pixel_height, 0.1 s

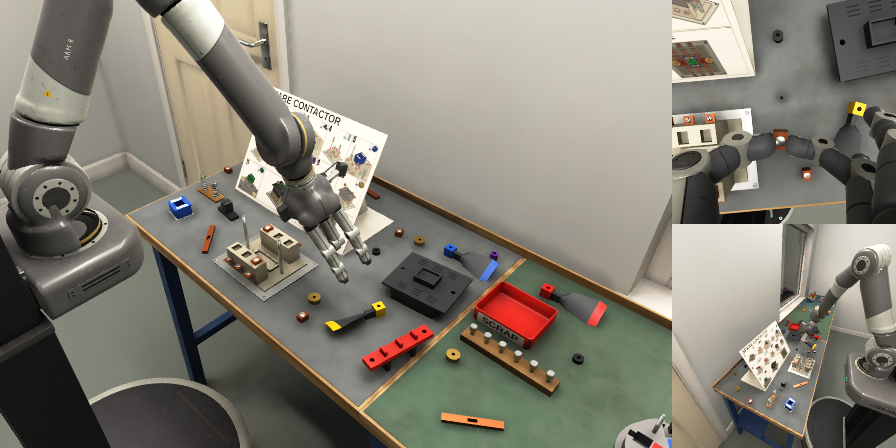R -34 704 874, 22 96 17, 61 0 -80, 8, tips 0 -20 159, 30 94 176, 0 11 160, -30 94 177. Base. Camera 831, -1 60 80, 100 1 0

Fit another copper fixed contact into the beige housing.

R304231120501492501492t500505497i500499500m500493496r500500500 B500500500
